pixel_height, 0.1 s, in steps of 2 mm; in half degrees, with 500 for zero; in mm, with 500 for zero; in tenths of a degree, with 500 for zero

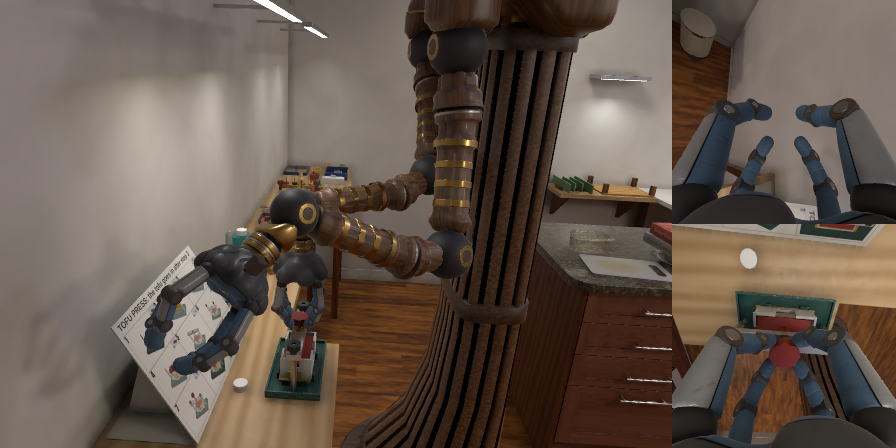R -65 603 1040, 0 100 0, 68 0 73, 40, tips 0 -29 178, 30 0 179, 0 31 179, -30 0 179. L -217 400 587, -56 54 -62, -26 -83 -49, 54, tips 0 37 178, 37 0 179, 0 -37 179, -37 0 178. Base. Camera 1659, 1 33 95, 100 -4 0

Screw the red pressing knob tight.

R298315528500487500503t500499500i501500499m500501499r498500499 L170349629500500500501t500499500i499499500m500500500r501501500 B500500500
